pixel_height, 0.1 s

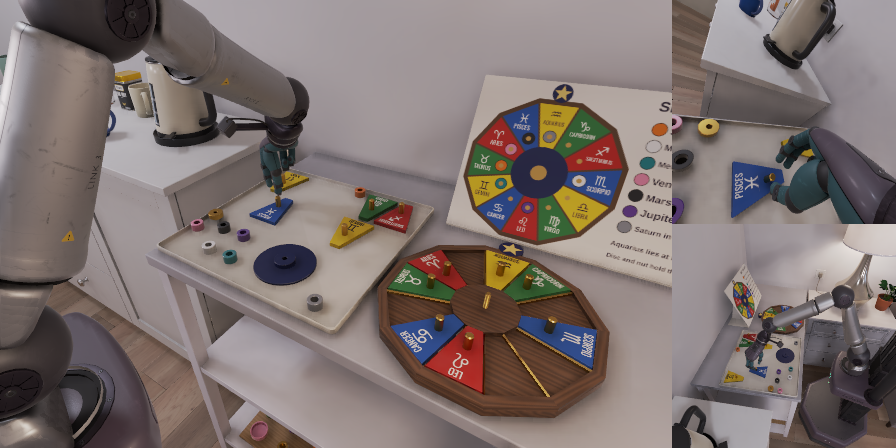R -141 393 760, 0 100 0, -36 0 93, 26, tips 15 26 124, 24 67 126, 7 67 125, -10 40 66, -21 39 59. Base. Camera 462, -1 55 84, 100 3 0

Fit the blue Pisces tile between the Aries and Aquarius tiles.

R275185065500500500498t500503500i500497500m500497500r500500500l500500500 B500500500
